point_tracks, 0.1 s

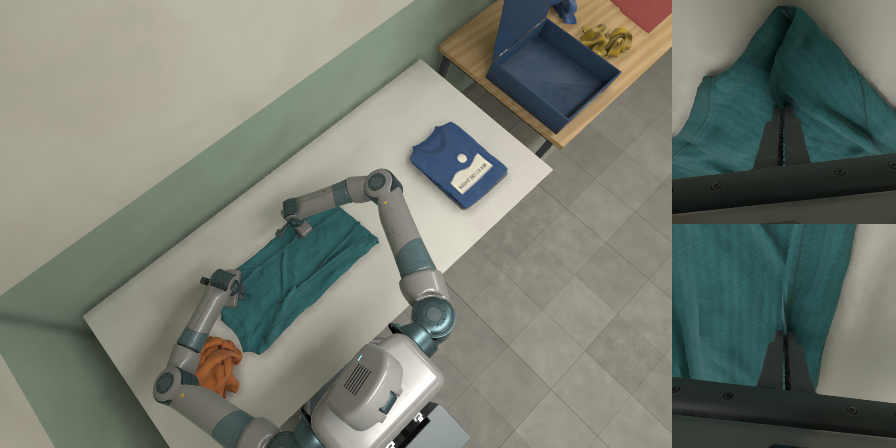R -146 40 1701, 0 34 94, -67 -69 26, 4. L -364 277 1615, 1 34 94, 4 -94 34, 4. Base. Camera 2425, -1 -35 -94
0: (296.1, 222.7, 1.588)
1: (300.7, 235.0, 1.698)
2: (296.8, 230.9, 1.704)
10: (232.6, 289.0, 1.503)
11: (240.4, 292.0, 1.619)
12: (239.7, 298.2, 1.611)
base: (0.000, 0.000, 0.000)

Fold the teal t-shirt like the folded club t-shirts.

0: (295.5, 222.0, 1.592)
1: (299.8, 233.9, 1.702)
2: (296.6, 230.5, 1.707)
10: (232.8, 287.8, 1.505)
11: (240.6, 290.6, 1.622)
12: (239.8, 297.4, 1.613)
